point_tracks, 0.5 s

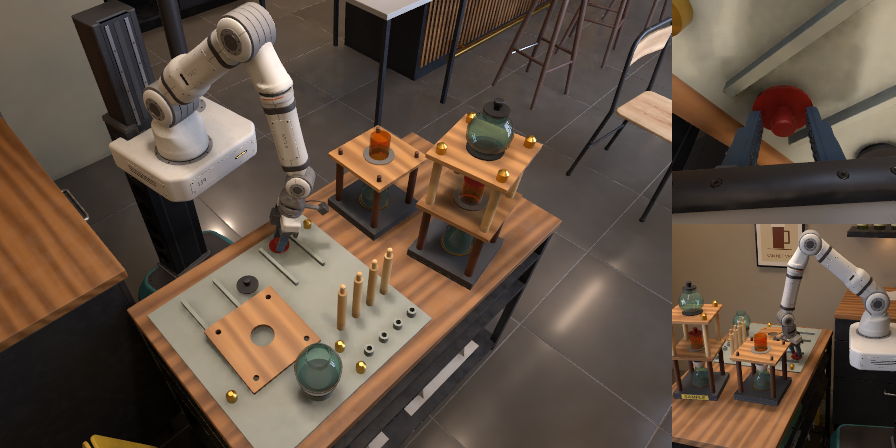R -158 47 1378, -31 69 65, 21 72 -66, 40. Camera 1082, 2 -68 -73
0: (288.8, 209.5, 1.299)
1: (276.9, 232.1, 1.397)
2: (279.8, 248.0, 1.358)

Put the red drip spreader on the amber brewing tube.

0: (288.7, 209.4, 1.300)
1: (277.8, 237.4, 1.385)
2: (278.8, 242.7, 1.371)
